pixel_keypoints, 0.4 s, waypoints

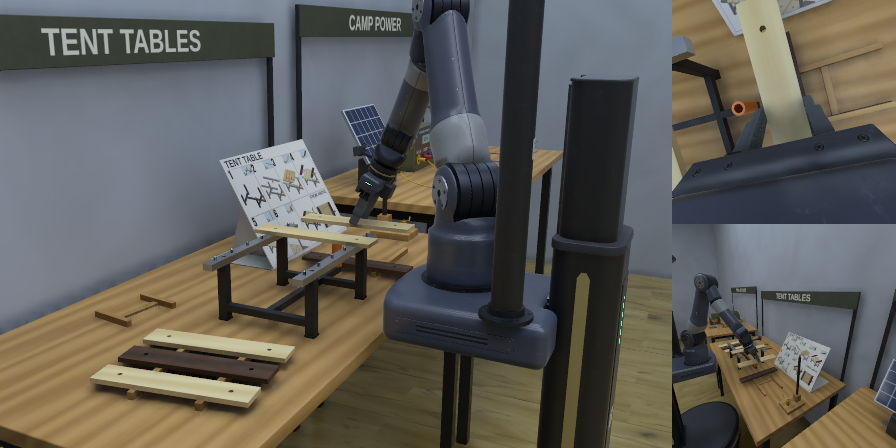R 57 -16 1717, -39 83 41, 43 -23 87, 51. Base. Camera 563, 0 -97 -26

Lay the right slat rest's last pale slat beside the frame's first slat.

R521400407494474411505467408 B500500500
